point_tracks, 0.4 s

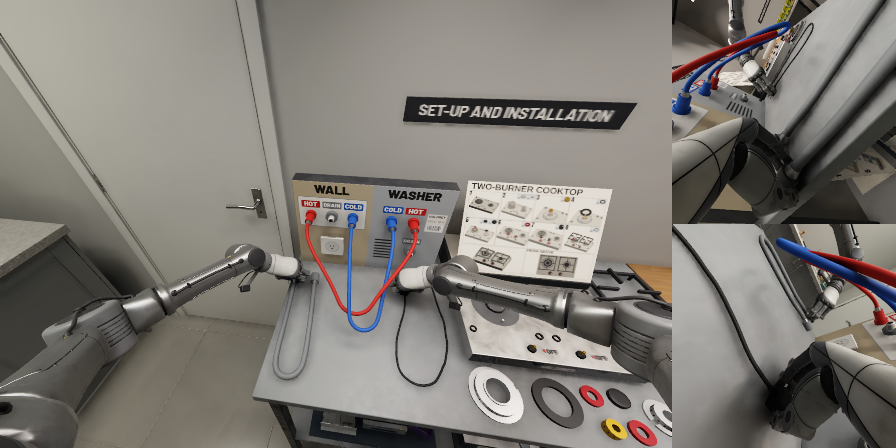R 234 225 856, 5 44 90, -99 -7 8, 26, tips 15 27 134, 25 69 136, 7 68 136, -11 43 71. L -145 195 896, 14 44 89, -99 6 12, 29, tips 14 -25 134, 26 -69 136, 7 -72 135, -11 -43 71. Base. Camera 1591, 0 -78 -62
0: (410.8, 280.3, 0.749)
1: (409.6, 289.0, 0.854)
2: (396.2, 287.9, 0.858)
3: (0.015, 0.027, 0.134)
4: (0.025, 0.069, 0.136)
5: (0.007, 0.068, 0.136)
6: (-0.011, 0.043, 0.071)
10: (284.2, 267.7, 0.789)
11: (288.2, 277.3, 0.899)
12: (301.3, 276.9, 0.893)
13: (0.014, -0.025, 0.134)
14: (0.026, -0.069, 0.136)
15: (0.007, -0.072, 0.135)
16: (-0.011, -0.043, 0.071)
base: (0.000, 0.000, 0.000)

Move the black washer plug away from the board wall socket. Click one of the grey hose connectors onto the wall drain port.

0: (410.8, 280.5, 0.750)
1: (407.1, 289.0, 0.856)
2: (398.9, 288.3, 0.858)
3: (0.018, 0.058, 0.124)
4: (0.024, 0.055, 0.131)
5: (0.006, 0.053, 0.129)
6: (-0.011, 0.043, 0.068)
10: (283.4, 263.9, 0.779)
11: (290.3, 274.0, 0.887)
12: (298.1, 273.7, 0.883)
13: (0.019, -0.065, 0.119)
14: (0.023, -0.052, 0.128)
15: (0.006, -0.052, 0.127)
16: (-0.011, -0.043, 0.067)
